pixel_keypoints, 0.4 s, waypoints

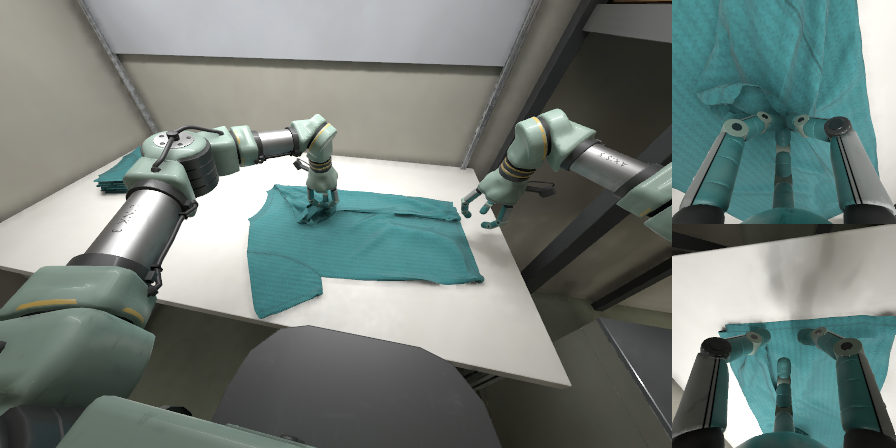R 390 -23 608, 3 59 81, -72 58 -39, 36, tips 0 -26 147, 23 13 147, -23 13 146. L -35 -66 716, 3 59 81, 10 -81 58, 0, tips 0 10 143, 5 -4 142, -6 -5 142. Base. Camera 499, 0 -72 -70

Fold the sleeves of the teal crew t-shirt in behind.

R667438500647477503636496498t500500500i500500500m500500500 L494433487496470494495485472t500477485i475516477m526516477 B500500500
